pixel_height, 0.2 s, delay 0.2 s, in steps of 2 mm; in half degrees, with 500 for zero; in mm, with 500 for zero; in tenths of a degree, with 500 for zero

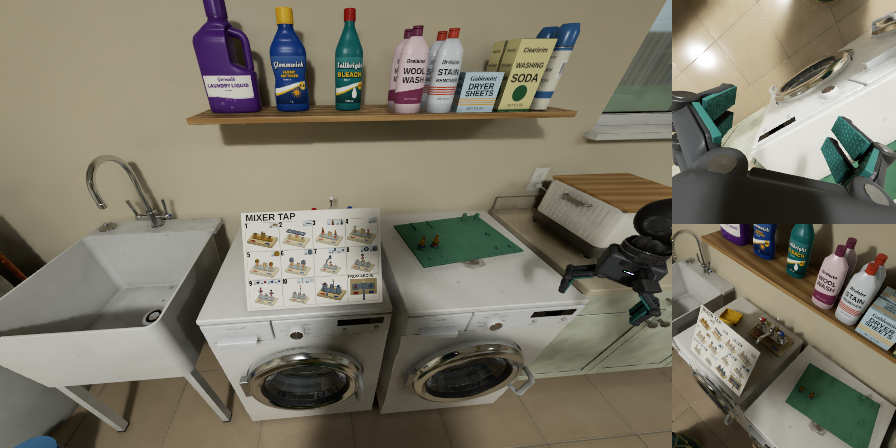R 622 474 364, 0 100 0, -70 0 72, 112. Base. Camera 1477, 0 56 83, 100 1 0

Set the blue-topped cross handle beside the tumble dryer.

R594301502500500500500 B503500504
